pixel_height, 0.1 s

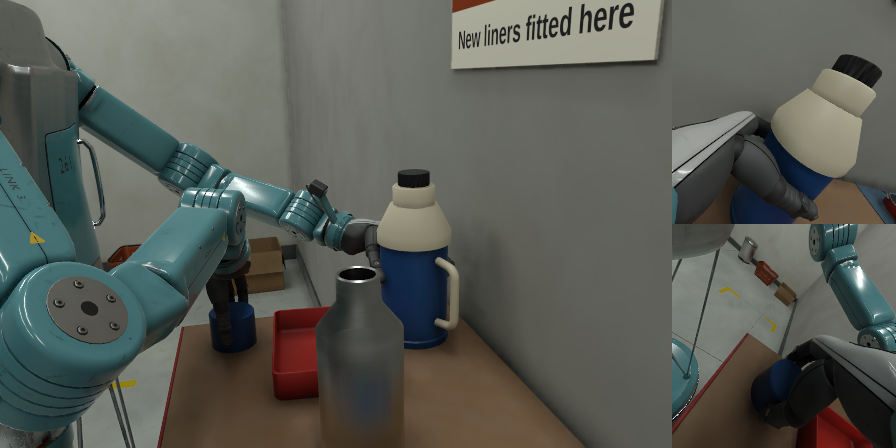R -169 352 726, 0 100 0, -1 0 100, 58, tips 16 9 124, 22 82 125, 4 82 125. L 104 280 737, 34 34 -88, -93 0 -36, 92, tips 16 10 123, 21 -99 126, 5 -96 126. Base. Camera 379, -1 27 96, 100 4 0

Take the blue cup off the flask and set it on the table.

R231326025500500500488t500500500i500501501 L414270098500500500485t500460502i499523503m500516499
